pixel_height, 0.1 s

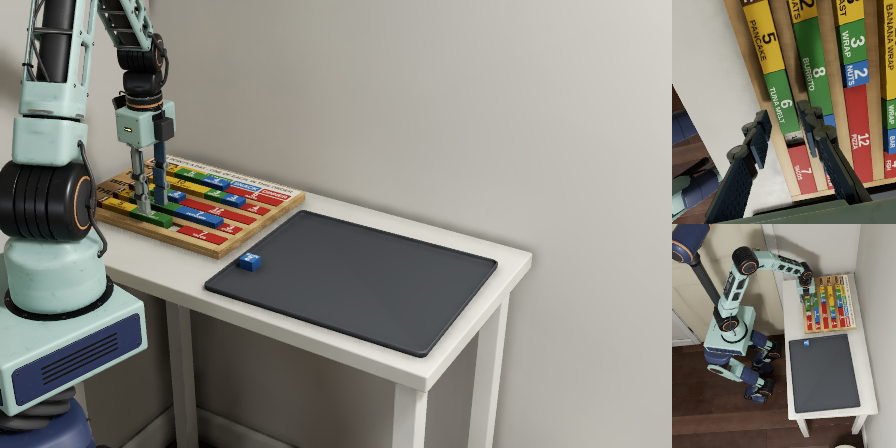R -330 778 1596, 0 100 0, 51 1 86, 35. Base. Camera 845, 1 46 89, 100 -1 0

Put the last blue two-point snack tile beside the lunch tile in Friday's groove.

R166200072 B500500500
